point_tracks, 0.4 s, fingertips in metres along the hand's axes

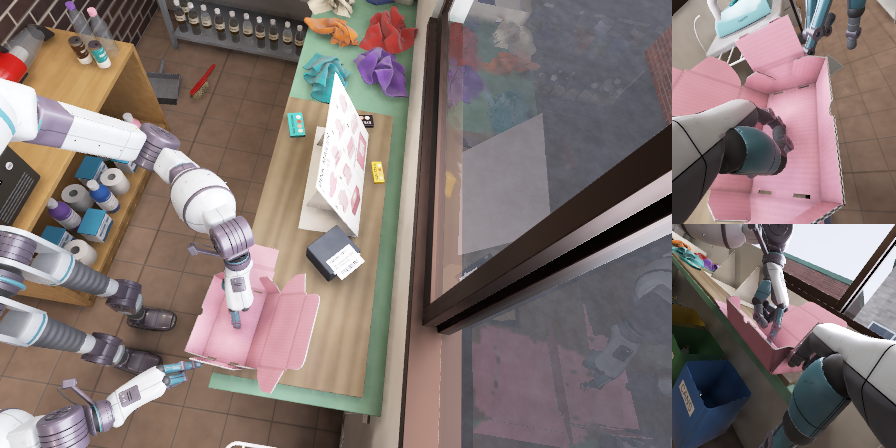R -408 392 981, 28 20 94, 83 -54 -13, 83, tips 21 -13 152, 21 125 154, 9 54 93. L -273 206 1084, -15 28 95, -24 -94 24, 0, tips 44 -96 117, 40 -136 150, 7 -50 80. Base. Camera 1949, 11 -43 -90
0: (140.1, 384.9, 0.868)
1: (160.3, 385.5, 0.987)
2: (191.3, 366.0, 0.974)
3 thumb: (0.021, -0.013, 0.152)
4 index: (0.021, 0.125, 0.154)
5 middle: (0.009, 0.054, 0.093)
10: (234.5, 290.9, 0.970)
11: (238.1, 292.1, 1.086)
12: (239.4, 299.1, 1.081)
13 thumb: (0.044, -0.096, 0.117)
14 index: (0.040, -0.136, 0.150)
15 middle: (0.007, -0.050, 0.080)
base: (0.000, 0.000, 0.000)

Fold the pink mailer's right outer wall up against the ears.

0: (138.4, 387.6, 0.869)
1: (158.0, 386.4, 0.990)
2: (191.0, 368.5, 0.973)
3 thumb: (0.021, -0.014, 0.152)
4 index: (0.022, 0.135, 0.151)
5 middle: (0.008, 0.054, 0.092)
10: (234.8, 292.8, 0.976)
11: (238.2, 292.1, 1.093)
12: (239.4, 299.0, 1.089)
13 thumb: (0.044, -0.095, 0.118)
14 index: (0.040, -0.133, 0.151)
